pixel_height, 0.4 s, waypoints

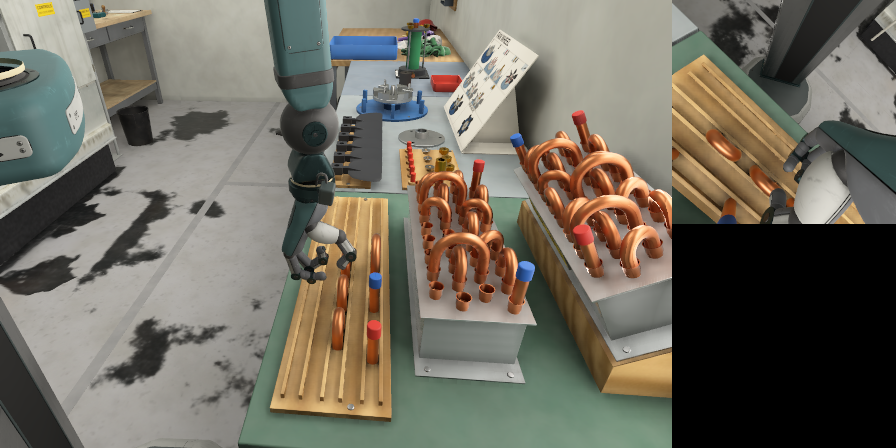R -4 424 527, 60 80 -6, -79 60 7, 14, tips 17 27 106, 17 67 108, 6 44 74. Base. Camera 468, 0 53 85, 100 1 0

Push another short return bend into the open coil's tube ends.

R342282027500500500496t501505500i501495500m500500500 B500500500
